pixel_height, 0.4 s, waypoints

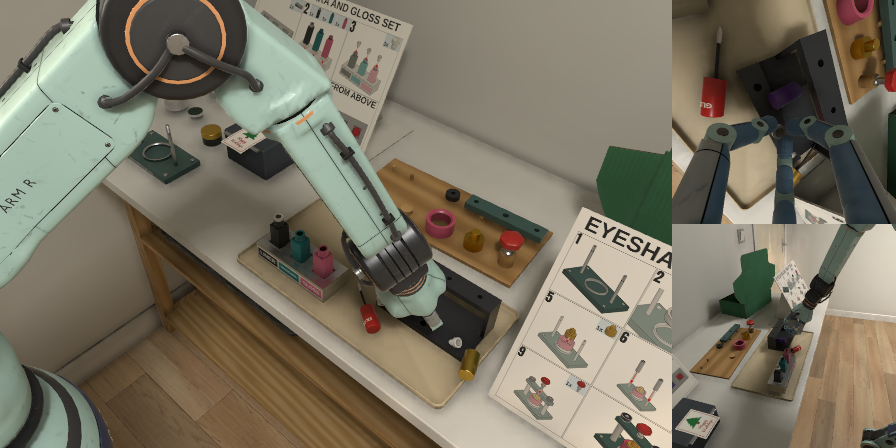R 130 699 580, 27 87 41, 96 -25 -11, 13, tips 0 -17 146, 10 6 144, -12 8 146. Base. Camera 766, 0 68 73, 100 0 0

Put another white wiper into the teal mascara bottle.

R338236121499461500487t500503499i500500500m502496499 B500500500
